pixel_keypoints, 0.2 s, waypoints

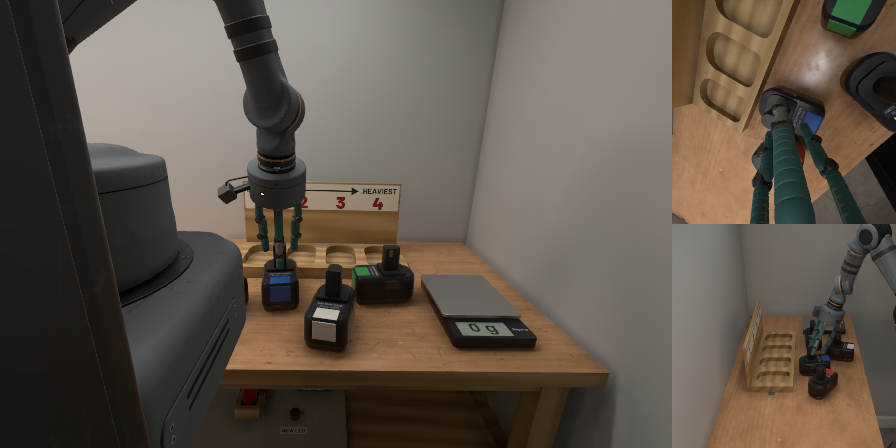R -118 55 650, -9 79 61, 93 29 -24, 54. Base. Camera 363, 2 -95 -30

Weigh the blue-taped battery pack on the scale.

R442470505428532505459548504 B500500500
